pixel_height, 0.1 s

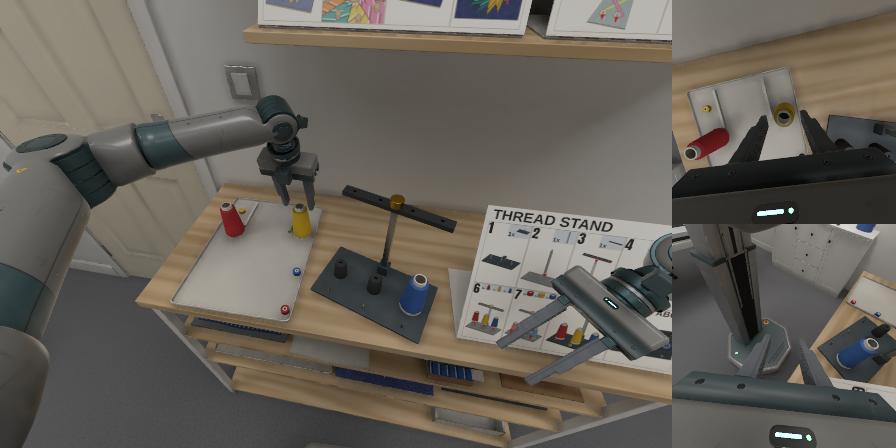R 296 479 166, -72 64 -28, -36 0 93, 49. L -101 495 574, 5 98 20, 97 0 -25, 60. Base. Head 6 45. Camera 625, 0 71 70, 100 0 0

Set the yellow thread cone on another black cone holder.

R518358146 L299210098 B500500500
